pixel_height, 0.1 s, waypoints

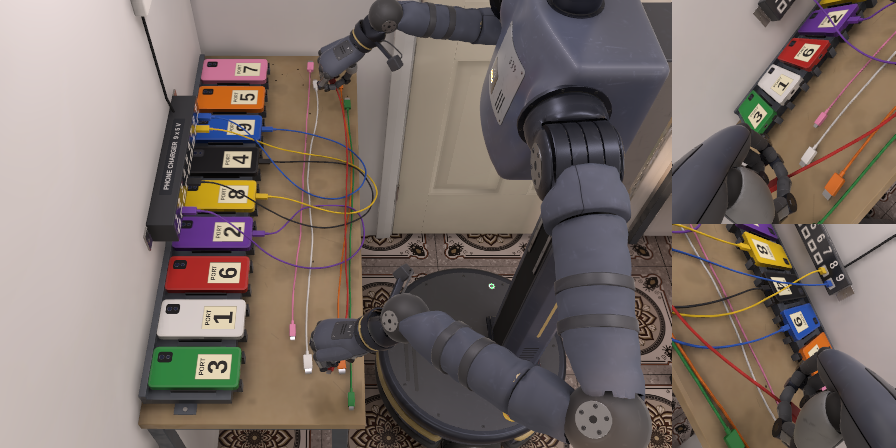R -2 1062 1138, -9 97 23, -92 1 -39, 0, tips 17 40 107, 19 53 108, 6 46 62, -10 43 55, -22 42 51. L 0 1063 466, -3 99 -9, 97 1 -25, 0, tips 18 -41 106, 19 -53 107, 7 -45 63, -10 -43 56, -22 -42 51. Base. Camera 1144, 0 82 58, 100 0 0

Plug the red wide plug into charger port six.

R314097096500459500500t504521484i505481485m500500500r500500500l501499500 L308341095500542501500t503479485i505519485m500500500r500501500l501501500 B500500500
